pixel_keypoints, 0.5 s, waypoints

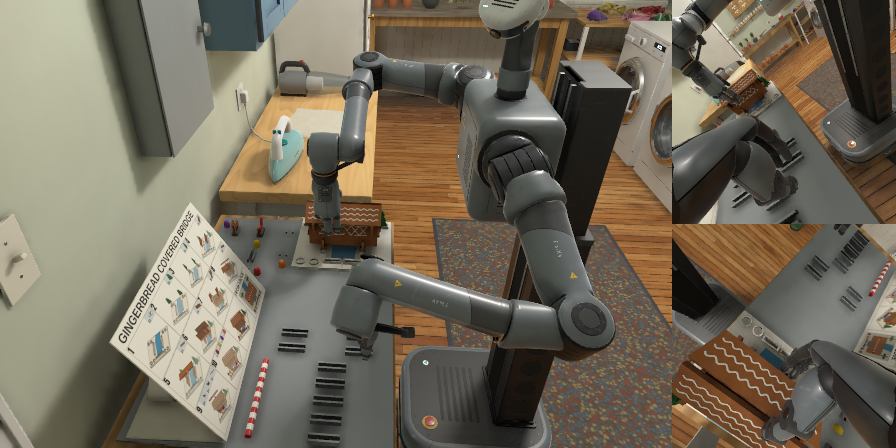R -4 -28 1319, 8 25 96, -5 97 -25, 72, tips 16 2 124, 28 91 125, 6 91 125, -13 40 63. L 61 246 992, 2 82 57, -9 57 -82, 22, tips 17 -27 123, 25 -66 125, 6 -66 124, -13 -40 66. Base. Camera 1638, -1 -83 -56

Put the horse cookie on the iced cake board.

R493446472498440475496496473t500499500i500500500m500500500r500501503 L530615500529694497529666502t500500500i500500500r500499499 B500500500
